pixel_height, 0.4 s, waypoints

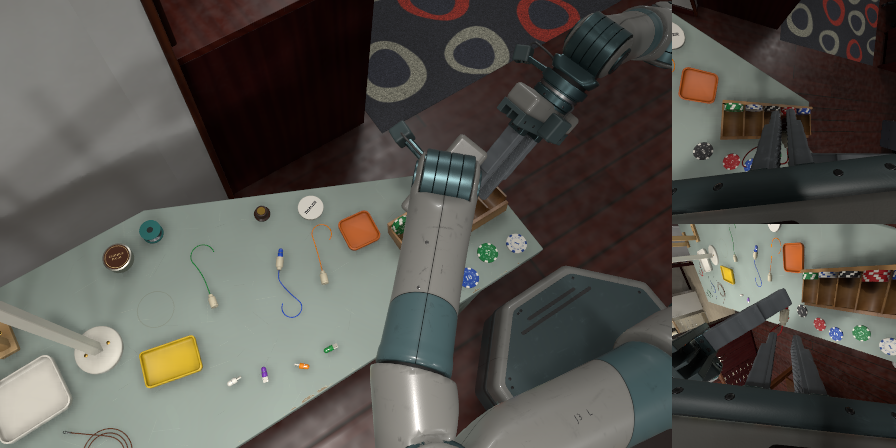R 223 804 374, -53 67 -53, 73 67 13, 22. L 171 832 402, 16 88 44, 63 -43 65, 9. Camera 1007, 0 93 36, 100 0 0

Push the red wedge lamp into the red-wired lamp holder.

R481186209500500500500 L392201175518498524492
